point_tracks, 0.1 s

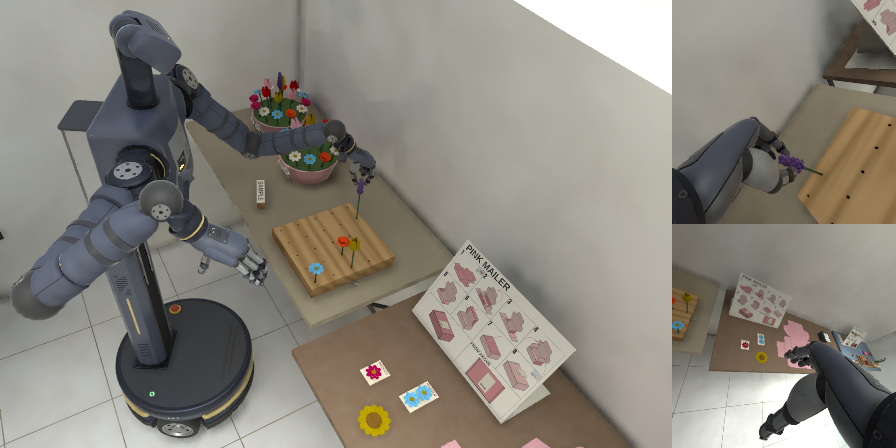R -210 94 1059, -7 71 70, 100 5 4, 96, tips 15 -12 123, 21 106 124, 4 106 125, -13 107 122, -28 104 102. L 87 -143 1784, -7 71 70, -99 1 -11, 7, tips 15 -30 124, 16 -60 126, 6 -43 74, -10 -40 66, -21 -39 60. Base. Camera 1321, 7 -71 -70
0: (226.1, 227.8, 0.975)
1: (201.7, 268.3, 1.057)
2: (259.7, 271.1, 1.062)
3: (0.015, -0.012, 0.123)
4: (0.021, 0.106, 0.124)
5: (0.004, 0.106, 0.125)
6: (-0.013, 0.107, 0.122)
7: (-0.028, 0.104, 0.102)
10: (364.5, 152.5, 1.700)
11: (356.8, 181.0, 1.783)
12: (364.5, 181.0, 1.786)
13: (0.015, -0.030, 0.124)
14: (0.016, -0.060, 0.126)
15: (0.006, -0.043, 0.074)
16: (-0.010, -0.040, 0.066)
17: (-0.021, -0.039, 0.060)
base: (0.000, 0.000, 0.000)

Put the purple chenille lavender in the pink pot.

0: (226.2, 227.8, 0.975)
1: (201.7, 268.3, 1.057)
2: (259.8, 271.1, 1.062)
10: (365.0, 149.1, 1.691)
11: (358.2, 177.9, 1.774)
12: (364.1, 177.9, 1.776)
13: (0.016, -0.041, 0.122)
14: (0.017, -0.050, 0.123)
15: (0.006, -0.043, 0.071)
16: (-0.010, -0.040, 0.063)
17: (-0.021, -0.039, 0.057)
